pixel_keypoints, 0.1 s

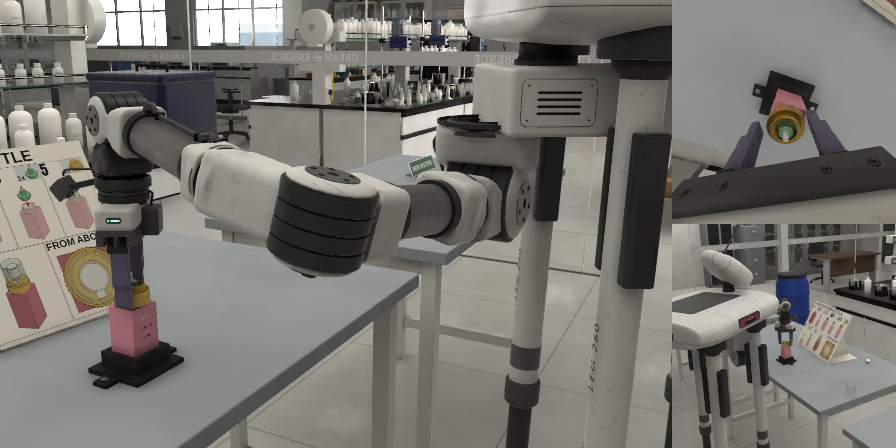R -272 86 927, -1 97 24, -5 -24 97, 58. Base. Camera 428, 0 -97 -25

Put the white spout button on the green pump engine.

R288439495287585500299561491 B500500500
